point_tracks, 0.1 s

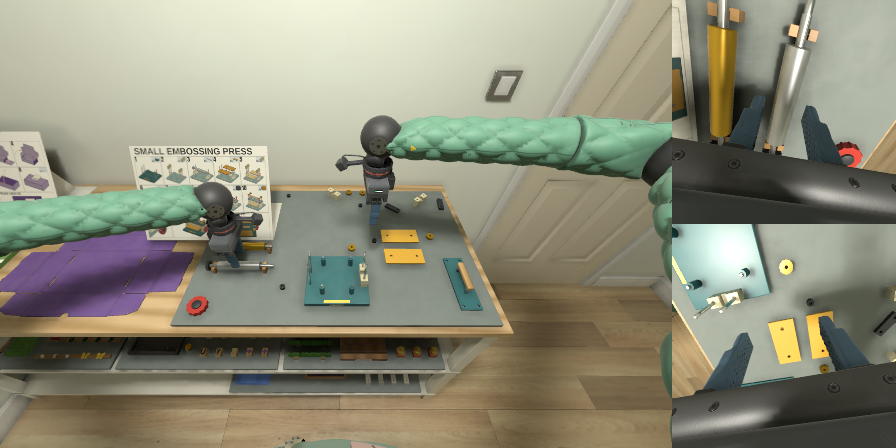R 96 -38 701, 0 71 70, -2 -70 71, 72. L -283 94 744, 1 71 71, 0 71 -71, 41. Base. Camera 665, 0 -71 -71
0: (375.4, 171.4, 0.617)
1: (372.6, 220.8, 0.669)
2: (368.7, 198.4, 0.734)
10: (223.6, 226.7, 0.659)
11: (233.5, 264.5, 0.722)
12: (239.3, 247.7, 0.765)
base: (0.000, 0.000, 0.000)

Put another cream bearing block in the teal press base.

0: (376.0, 168.6, 0.678)
1: (373.4, 213.9, 0.731)
2: (369.6, 193.6, 0.796)
10: (223.6, 226.9, 0.659)
11: (233.5, 264.6, 0.722)
12: (239.3, 247.8, 0.766)
